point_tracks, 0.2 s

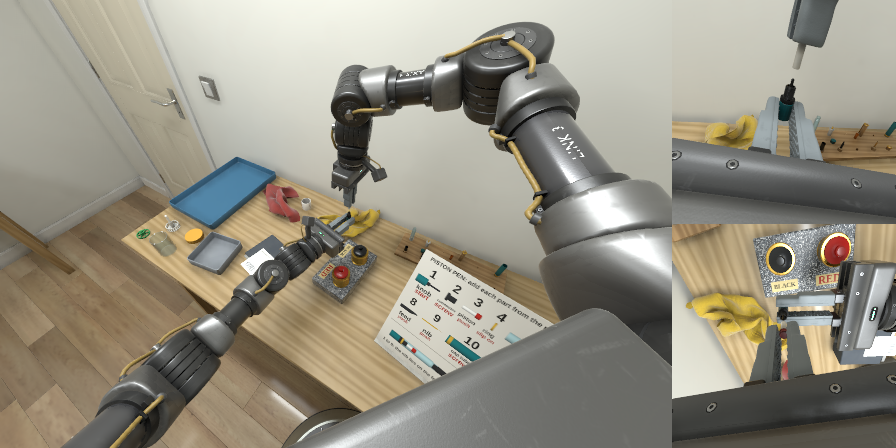R 37 -64 704, 0 67 74, -55 62 -56, 8. L 36 -13 758, 70 -53 48, 71 52 -47, 12. Base. Head -20 48. Camera 749, 0 -67 -74
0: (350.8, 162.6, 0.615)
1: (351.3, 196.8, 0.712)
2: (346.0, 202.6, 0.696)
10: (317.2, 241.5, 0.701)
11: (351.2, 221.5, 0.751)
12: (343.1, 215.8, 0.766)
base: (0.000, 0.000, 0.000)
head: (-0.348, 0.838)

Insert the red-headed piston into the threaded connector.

0: (350.3, 162.6, 0.615)
1: (350.2, 197.6, 0.710)
2: (346.3, 201.8, 0.698)
10: (316.9, 241.5, 0.701)
11: (349.4, 220.4, 0.754)
12: (344.4, 216.8, 0.763)
